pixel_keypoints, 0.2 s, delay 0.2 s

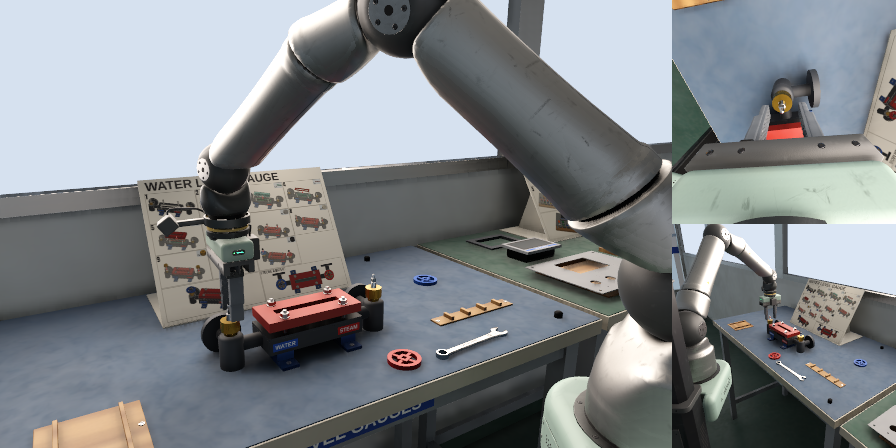R -165 133 768, 0 97 24, -45 -21 87, 41. Camera 1262, 0 -97 -24

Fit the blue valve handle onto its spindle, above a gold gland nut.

R438480575450591573433573571
